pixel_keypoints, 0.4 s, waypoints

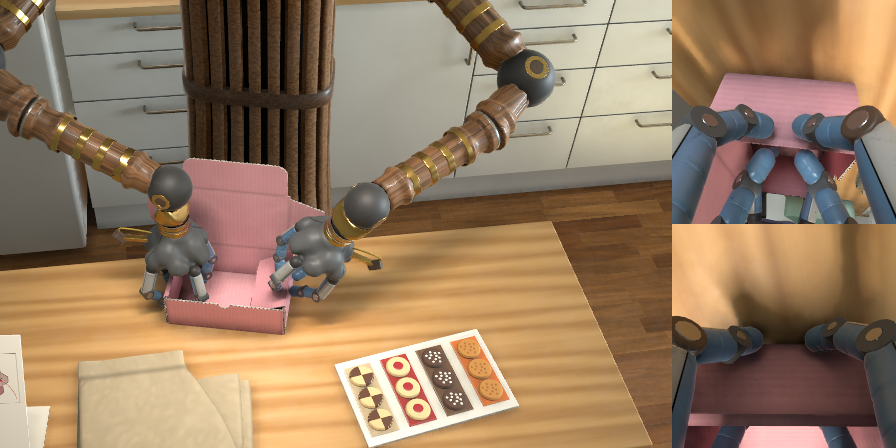R -309 134 1946, -4 70 71, 76 -44 48, 58, tips 0 -39 179, 39 0 179, 0 39 179, -39 0 179. L -91 106 1891, -51 49 70, 54 82 -18, 29, tips 0 24 179, 25 0 178, 1 -25 179, -28 0 179. Base. Camera 2365, 5 -70 -71

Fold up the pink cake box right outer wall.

R343542504327619502366585507t500500500i500500500m505518505r487498505 L473541497459600502442563503t500506500i505500500m499496500r494501500 B500500500
